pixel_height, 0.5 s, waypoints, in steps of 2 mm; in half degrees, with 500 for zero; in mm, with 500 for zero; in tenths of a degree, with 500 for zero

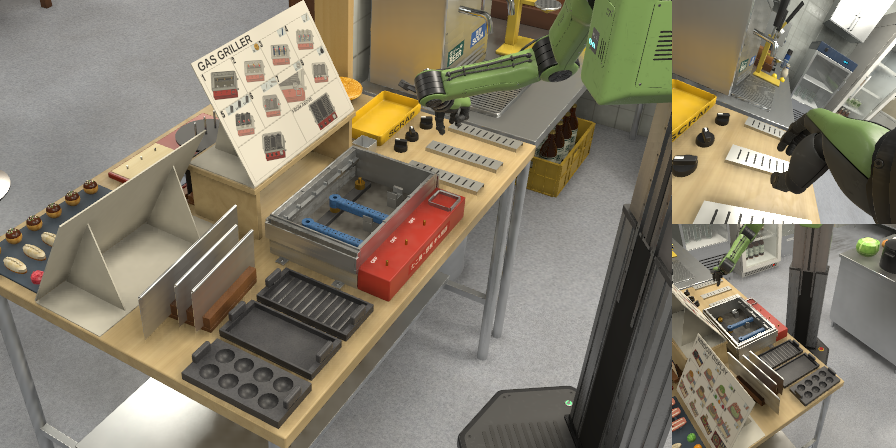R 287 1057 1830, 3 98 22, 70 -18 69, 33, tips 15 23 124, 23 70 125, 6 72 125, -10 40 66. Base. Camera 2008, 0 60 80, 100 0 0

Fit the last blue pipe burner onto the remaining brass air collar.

R406149454474473514499t500500500i500501500m500498500r500500500 B500500500
